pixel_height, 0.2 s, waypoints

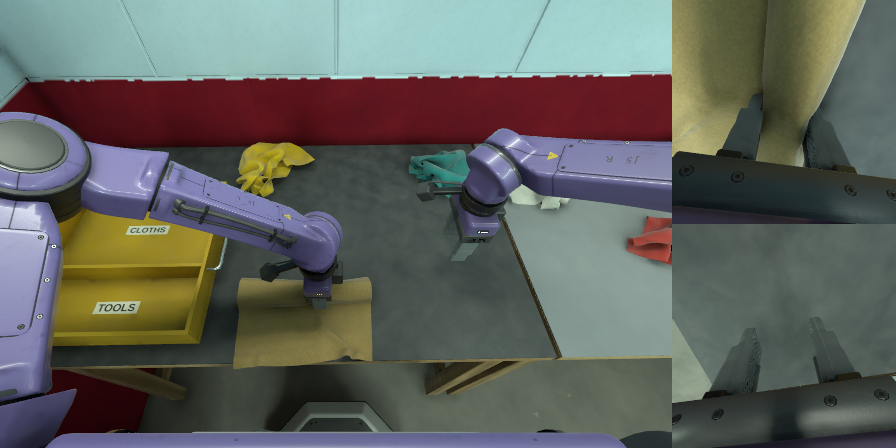R 232 515 324, -1 100 0, 0 0 100, 49. L -33 624 264, 0 100 0, -1 0 100, 40. Base. Head 0 54. Camera 637, 0 81 58, 100 0 0

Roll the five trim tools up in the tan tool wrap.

R454242122500501500500 L319293014500500500492 B500500500 E499499
